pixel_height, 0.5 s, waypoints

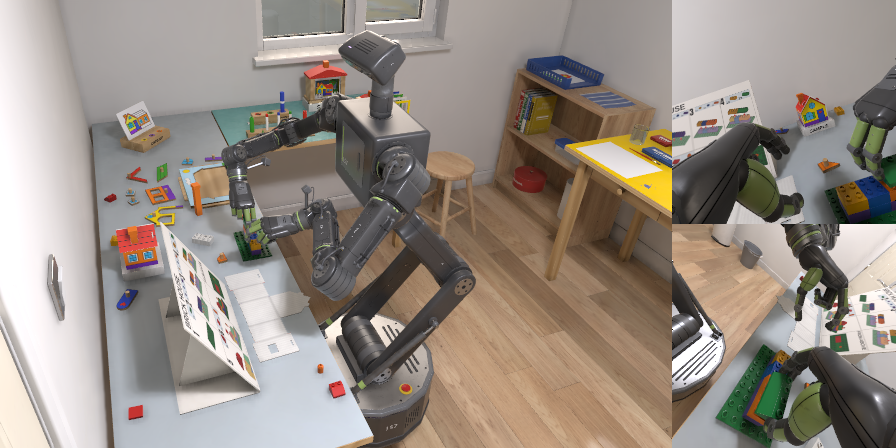R -256 1037 1530, -2 100 -2, 34 -1 -94, 58, tips 15 11 124, 24 85 125, 7 84 125, -10 42 56, -22 42 51. L -200 994 1377, -55 82 18, 80 45 40, 54, tips 15 -12 124, 23 -81 126, 7 -81 125, -10 -40 66, -21 -39 59. Base. Camera 1109, 2 56 83, 100 -3 0

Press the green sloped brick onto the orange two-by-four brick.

R247223066500500500485t501521497i499490499m500490498r500500500l501500500 L258238115500500500501t501500500i500499500m500499500r500500500l501500499 B500500500
